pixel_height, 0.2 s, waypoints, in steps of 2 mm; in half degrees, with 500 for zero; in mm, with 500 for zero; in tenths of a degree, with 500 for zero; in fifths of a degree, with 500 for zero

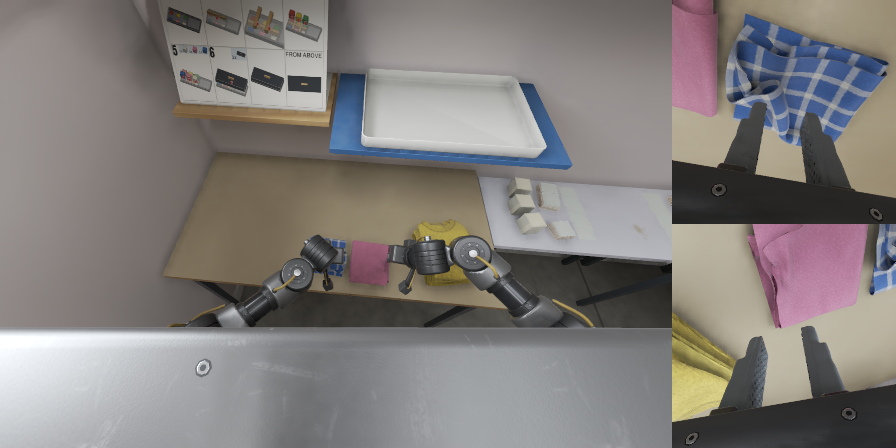R 187 730 306, -13 91 38, -98 -19 10, 30. L -27 786 330, 7 93 36, -100 4 8, 30. Base. Head 0 60. Camera 1620, 0 87 50, 100 0 0

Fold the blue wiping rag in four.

R396256445 L330253413497480496500 B500500500
